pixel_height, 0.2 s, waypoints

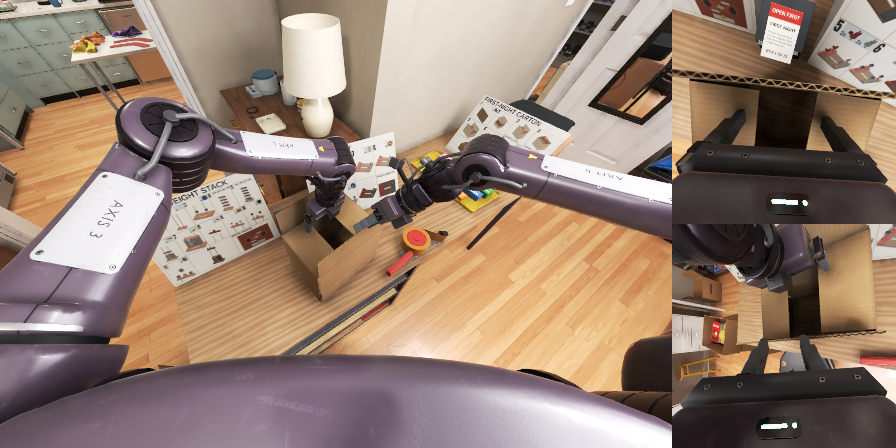R 74 466 332, -63 77 5, 65 50 57, 45. L -44 581 439, -14 98 15, 74 0 67, 110. Base. Head 0 54. Camera 811, 0 81 58, 100 0 0

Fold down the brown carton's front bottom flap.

R361223336 L322218228500500500500 B500500500 E499500
